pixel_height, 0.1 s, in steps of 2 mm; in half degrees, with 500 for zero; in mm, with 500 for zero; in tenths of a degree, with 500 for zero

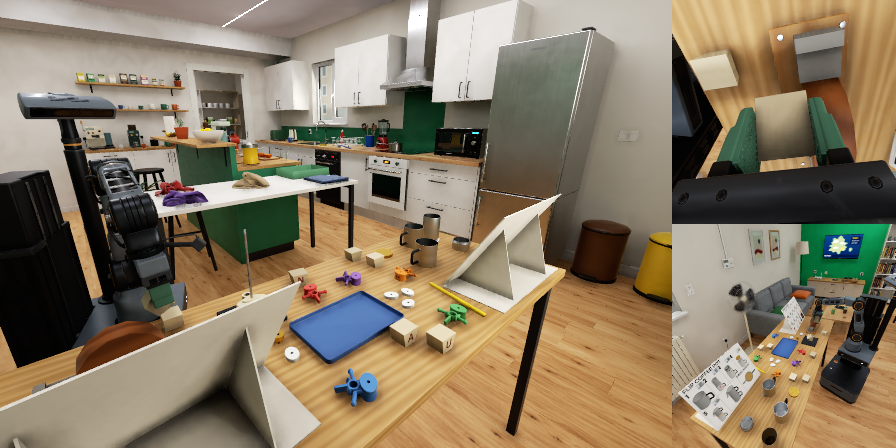R -384 360 598, 7 100 5, 63 0 -77, 45. Base. Camera 1286, 0 32 95, 100 0 0

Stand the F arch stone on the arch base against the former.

R175302455483500521488 B500500500
